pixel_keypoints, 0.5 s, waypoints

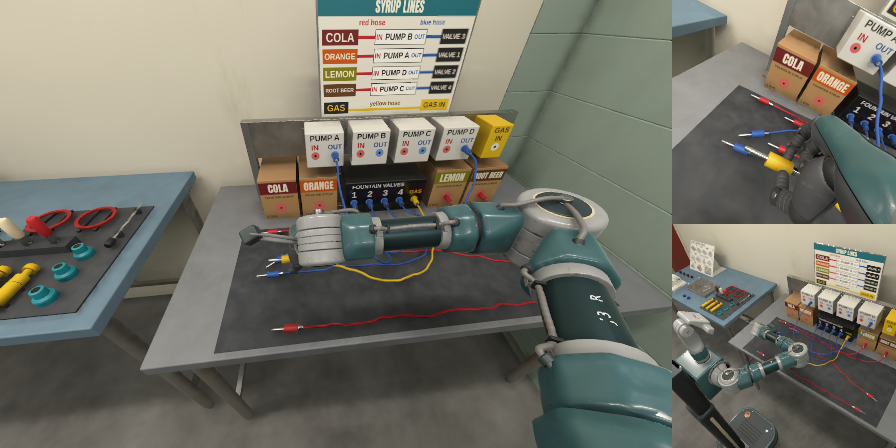R -98 87 558, -26 70 66, -9 -70 71, 3, tips 18 34 106, 18 59 108, 6 45 63, -10 43 56, -22 42 51. Base. Head -6 41. Camera 566, 0 -75 -66

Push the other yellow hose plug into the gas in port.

R466500501456559505457551497t502522487i505478484m500500501r500500500l500500500 B520445501 E500500
